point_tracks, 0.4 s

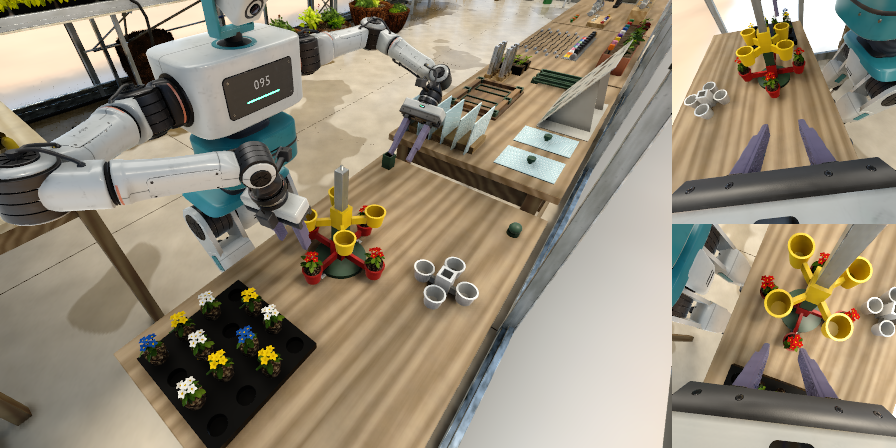R -97 33 778, 14 51 85, 89 31 -33, 53. L 204 -219 1059, -45 89 9, -77 -44 46, 54. Base. Camera 749, 0 -72 -69
0: (278.2, 209.3, 0.676)
1: (279.7, 232.4, 0.791)
2: (306.6, 242.8, 0.766)
10: (418.1, 118.1, 1.047)
11: (389.9, 149.2, 1.076)
12: (410.2, 157.4, 1.042)
base: (0.000, 0.000, 0.000)

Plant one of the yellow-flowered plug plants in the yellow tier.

0: (247.7, 236.8, 0.674)
1: (243.9, 267.2, 0.770)
2: (273.9, 273.8, 0.757)
